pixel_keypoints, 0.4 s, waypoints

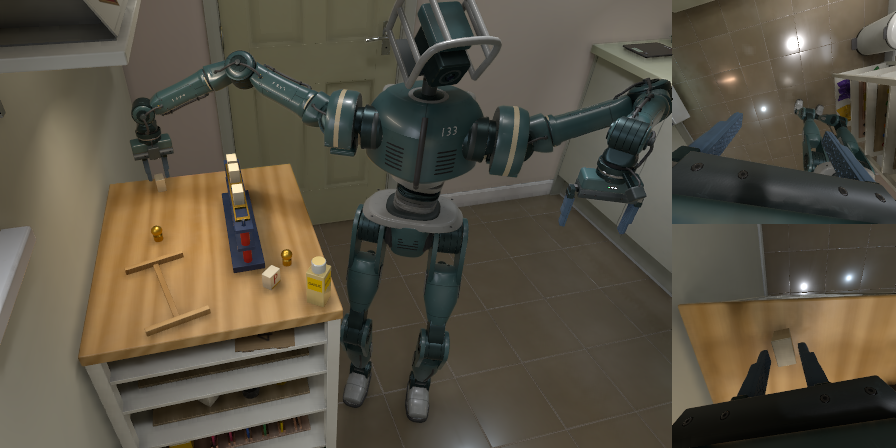R -542 -150 1515, -2 80 61, 90 -25 35, 39. L 550 -1 1064, -2 79 61, -98 -14 15, 110. Base. Camera 1845, 2 -79 -61

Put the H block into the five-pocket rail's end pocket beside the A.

R316382509 B500500500
